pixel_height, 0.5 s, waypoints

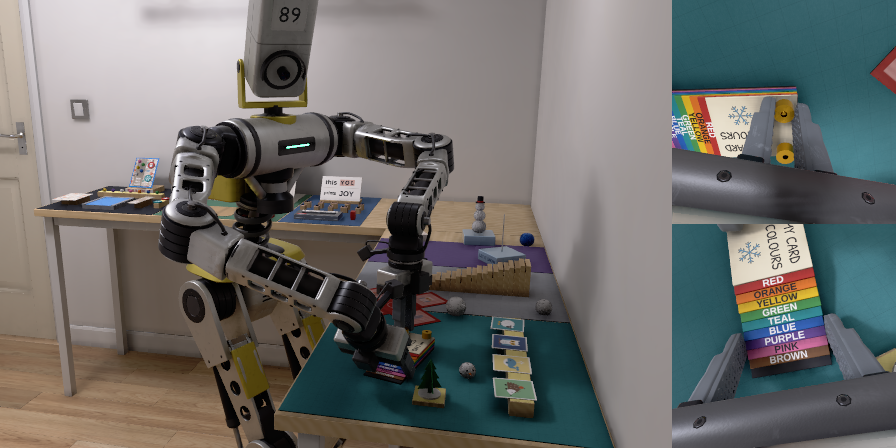R 90 496 995, 32 75 59, 88 0 -48, 70. L 129 473 1114, 0 100 1, 69 -1 72, 17. Base. Camera 512, 0 24 97, 100 0 0

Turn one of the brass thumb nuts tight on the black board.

R387364016500500500492 L403325039500638501491 B500500500
